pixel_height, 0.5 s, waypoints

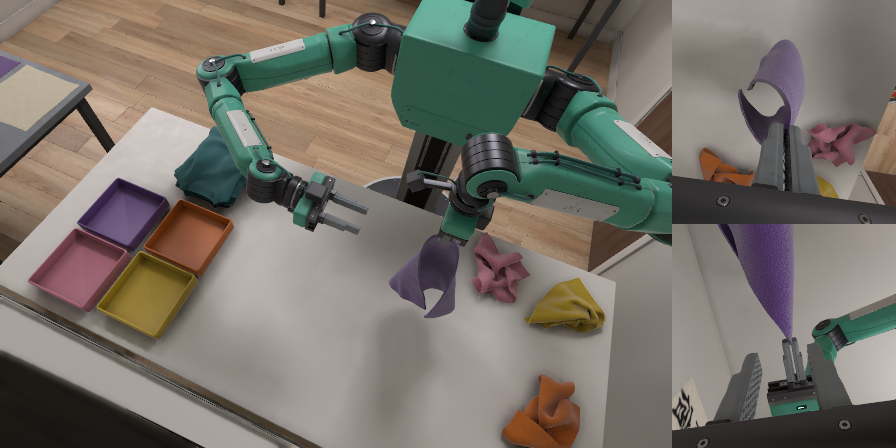R 73 695 416, 93 10 -36, 36 0 93, 39. L 232 648 354, -1 100 0, 39 0 92, 3. Base. Camera 1049, 3 86 50, 100 -4 0

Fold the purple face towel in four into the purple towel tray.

R356218354500500500500 L444235402500500500501 B500499500
